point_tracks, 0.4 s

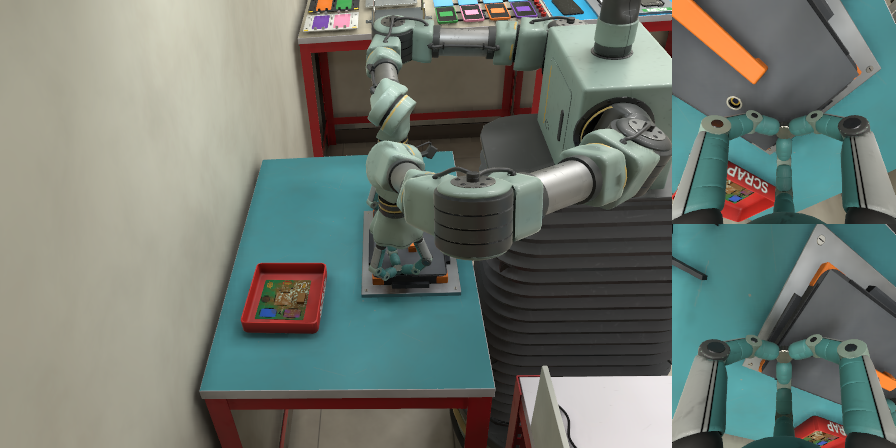R 127 -30 1301, 9 78 62, -6 62 -78, 13, tips 0 -15 131, 13 7 132, -12 7 132. L 117 89 1151, 9 78 62, 94 15 -31, 14, tips 0 15 132, 13 -7 132, -13 -7 131. Base. Camera 825, -9 -78 -62
0: (392.8, 161.7, 1.227)
1: (394.4, 204.6, 1.314)
2: (394.7, 213.9, 1.288)
3: (0.000, -0.015, 0.131)
4: (0.013, 0.007, 0.132)
5: (-0.012, 0.007, 0.132)
10: (395.2, 220.7, 1.077)
11: (405.4, 271.8, 1.146)
12: (388.2, 268.8, 1.156)
13: (0.000, 0.015, 0.132)
14: (0.013, -0.007, 0.132)
15: (-0.013, -0.007, 0.131)
base: (0.000, 0.000, 0.000)

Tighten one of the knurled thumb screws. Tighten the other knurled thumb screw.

0: (393.1, 161.4, 1.227)
1: (393.5, 203.5, 1.317)
2: (396.3, 214.4, 1.286)
3: (0.000, -0.018, 0.131)
4: (0.016, 0.009, 0.132)
5: (-0.015, 0.008, 0.132)
10: (395.4, 220.9, 1.077)
11: (407.4, 271.3, 1.147)
12: (386.6, 269.5, 1.156)
13: (0.000, 0.018, 0.132)
14: (0.014, -0.008, 0.132)
15: (-0.015, -0.009, 0.132)
